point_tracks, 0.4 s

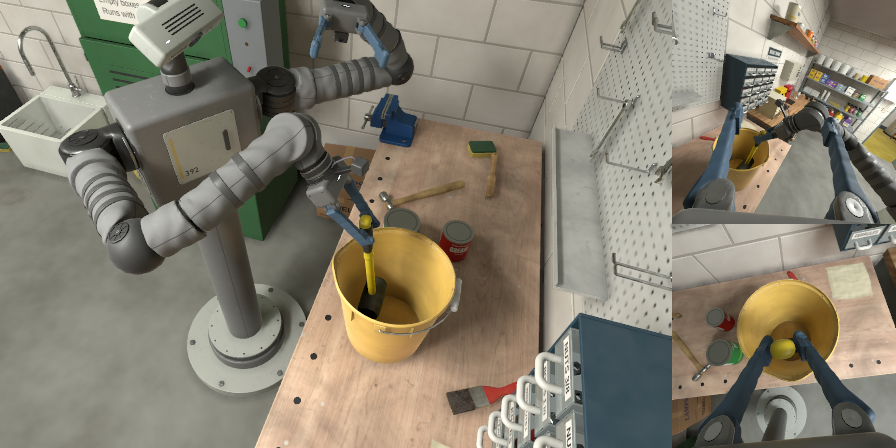R 65 14 902, 56 67 48, -30 71 -64, 30. L 28 -333 864, 8 79 -61, -98 -6 -21, 124. Camera 1045, 1 -66 -75
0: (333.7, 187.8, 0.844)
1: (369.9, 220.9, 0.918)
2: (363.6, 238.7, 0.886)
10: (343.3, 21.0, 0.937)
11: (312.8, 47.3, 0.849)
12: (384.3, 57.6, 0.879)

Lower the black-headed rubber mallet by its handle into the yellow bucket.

0: (331.3, 210.6, 0.894)
1: (365.3, 241.8, 0.965)
2: (360.3, 256.1, 0.939)
10: (343.3, 20.9, 0.937)
11: (312.9, 47.4, 0.849)
12: (384.3, 57.6, 0.879)
